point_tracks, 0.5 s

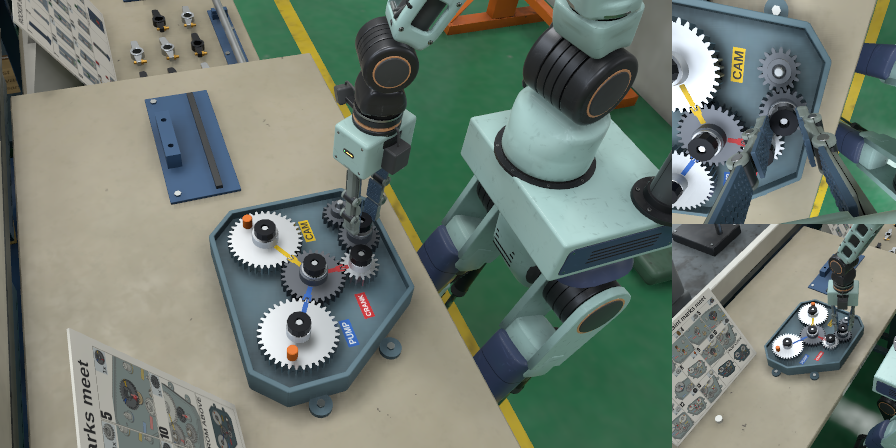R 39 -16 980, -7 65 76, 71 -50 49, 31. Base. Camera 828, 7 -65 -75
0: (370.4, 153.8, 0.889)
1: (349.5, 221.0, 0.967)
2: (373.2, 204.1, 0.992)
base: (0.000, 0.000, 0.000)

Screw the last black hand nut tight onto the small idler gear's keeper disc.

0: (370.6, 153.8, 0.889)
1: (346.0, 223.6, 0.963)
2: (376.6, 201.7, 0.996)
